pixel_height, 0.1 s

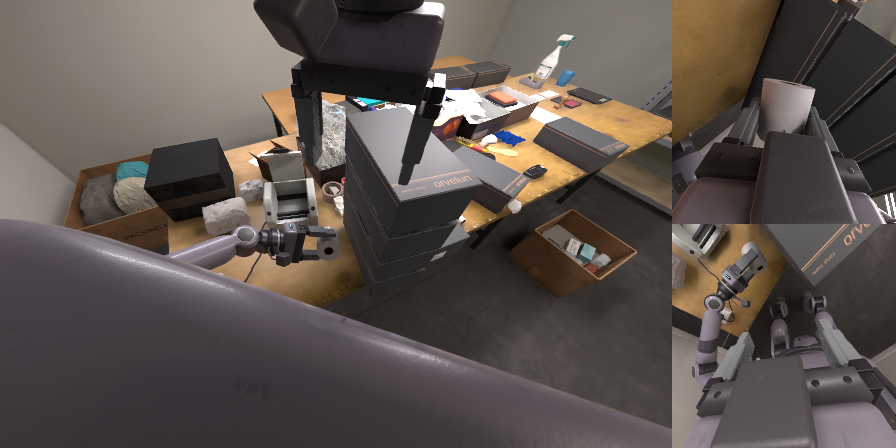R 25 151 208, 0 100 0, 95 0 -31, 94. L -24 515 331, 91 36 19, 27 -88 39, 63. Camera 623, 0 79 61, 100 0 0

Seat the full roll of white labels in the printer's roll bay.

R358158472 L324238117529509511490
